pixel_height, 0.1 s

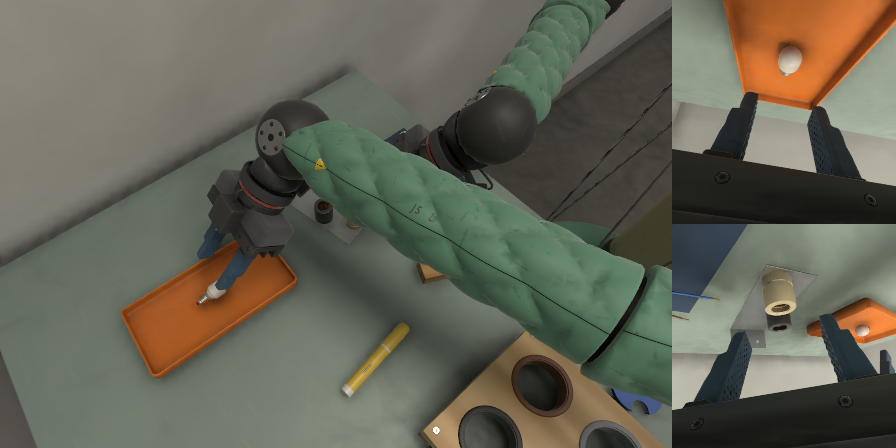R 39 517 351, -68 73 2, -2 0 -100, 61. L -166 507 240, -56 73 -39, 57 0 -82, 45. Camera 586, -1 86 51, 100 1 0

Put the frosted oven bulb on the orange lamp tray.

R371190089500500500500 L214253105500500500500
